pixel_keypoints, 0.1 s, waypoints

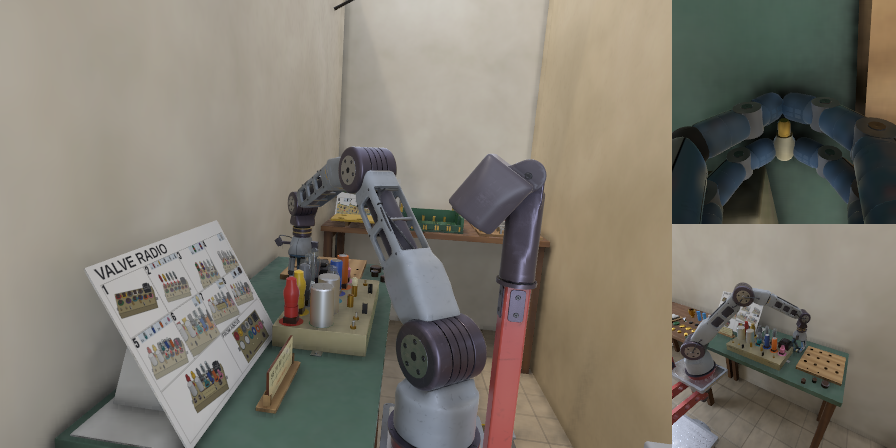R -112 184 1375, -4 98 18, 27 -16 95, 0, tips 19 -7 144, 18 6 143, -18 13 146, -18 -14 146. Base. Camera 426, 4 -98 -18

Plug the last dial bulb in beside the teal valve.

R463522485460579485463576485t500502499i500496498m500488495r500512495 B500499500
